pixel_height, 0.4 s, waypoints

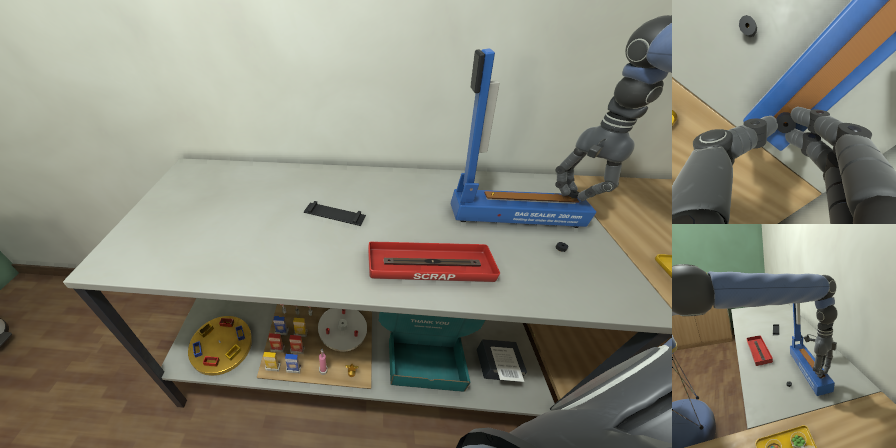R 649 490 706, 0 100 0, -58 0 82, 12, tips 0 -19 176, 15 18 178, -15 13 178. Camera 590, 0 65 76, 100 1 0

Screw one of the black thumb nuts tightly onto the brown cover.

R575190099500579501488t500509497i500493498m500492497
